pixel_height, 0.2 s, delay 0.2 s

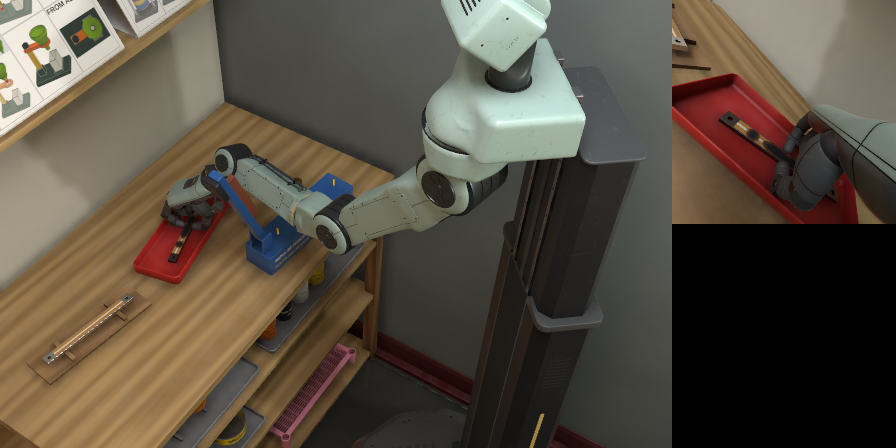R -356 1527 1436, -2 100 0, -98 -2 21, 8, tips 23 38 129, 24 75 131, 8 54 75, -13 52 68. Base. Camera 1531, 0 73 69, 100 0 0

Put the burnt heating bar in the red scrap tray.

R189226003500500500508t500496500i499506500m500500500r500500500
